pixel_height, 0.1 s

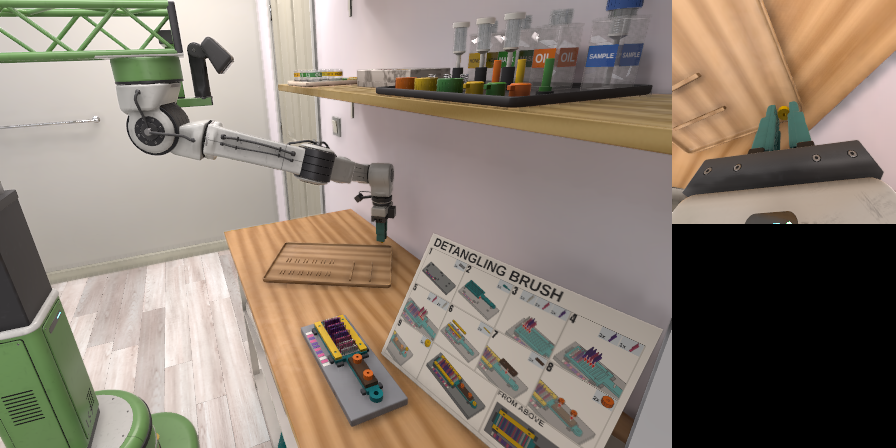R 139 561 1217, 1 100 0, 36 0 93, 17. Base. Camera 620, -1 38 92, 100 4 0

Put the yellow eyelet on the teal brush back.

R376233085500505500483 B500500500
